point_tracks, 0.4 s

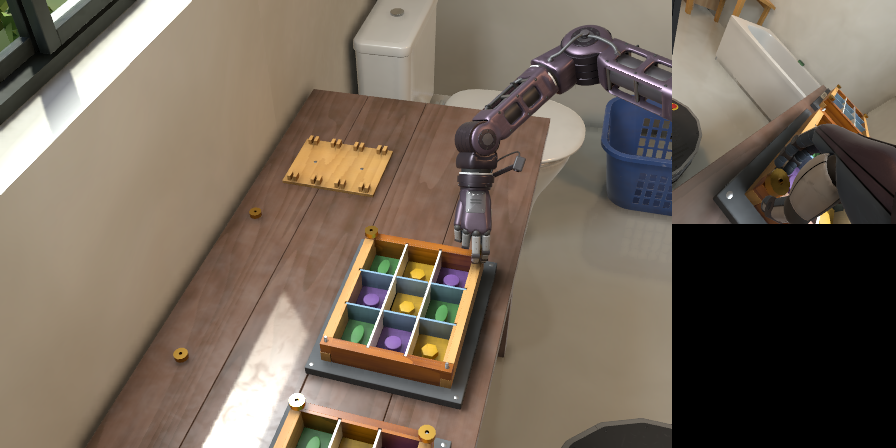R 262 46 1415, 7 74 67, -14 67 -73, 31, tips 13 18 104, 20 61 105, 5 62 106, -8 34 55, -18 33 50. Base. Camera 1076, -7 -74 -67
0: (481.9, 198.1, 1.335)
1: (478.3, 238.5, 1.433)
2: (478.3, 258.0, 1.396)
3: (0.013, 0.018, 0.104)
4: (0.020, 0.061, 0.105)
5: (0.005, 0.062, 0.106)
6: (-0.008, 0.034, 0.055)
7: (-0.018, 0.033, 0.050)
base: (0.000, 0.000, 0.000)

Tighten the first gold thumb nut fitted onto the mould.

0: (482.7, 197.5, 1.335)
1: (479.1, 240.3, 1.429)
2: (478.9, 255.1, 1.401)
3: (0.013, 0.023, 0.104)
4: (0.020, 0.054, 0.105)
5: (0.005, 0.054, 0.105)
